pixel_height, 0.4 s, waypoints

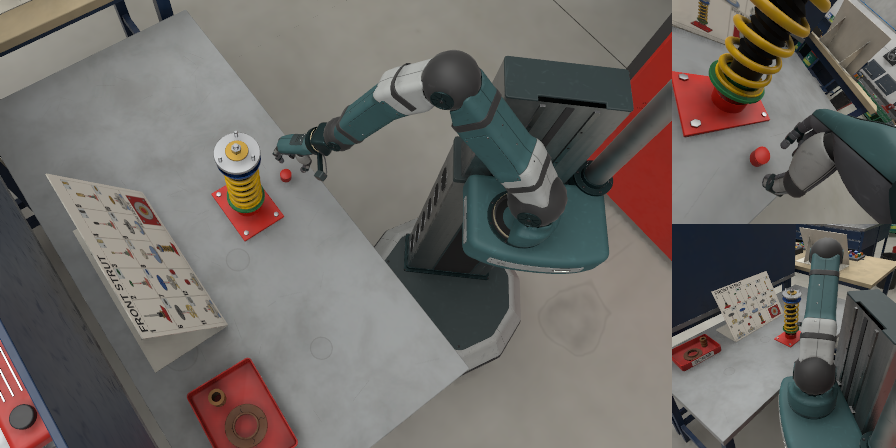R -38 1308 714, 0 100 1, -92 -1 40, 29, tips 15 16 124, 15 78 125, 6 43 75. Base. Camera 1372, 5 92 39, 100 -6 0

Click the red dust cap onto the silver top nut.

R284171031499499500501t500500500i500500500m500500500 B500500500
